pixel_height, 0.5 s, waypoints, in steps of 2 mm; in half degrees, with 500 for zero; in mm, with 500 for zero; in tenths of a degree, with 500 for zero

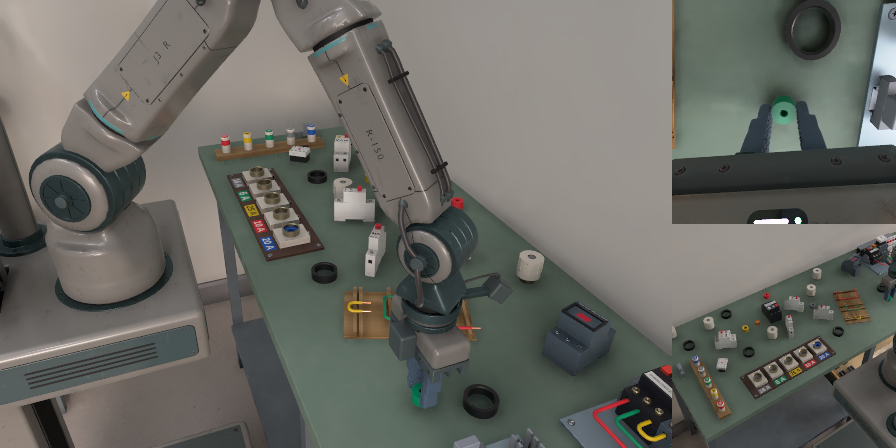R 110 549 494, 1 100 0, 35 0 -94, 25. Base. Camera 1378, 0 52 85, 100 0 0

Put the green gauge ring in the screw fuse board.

R406312459500500500475
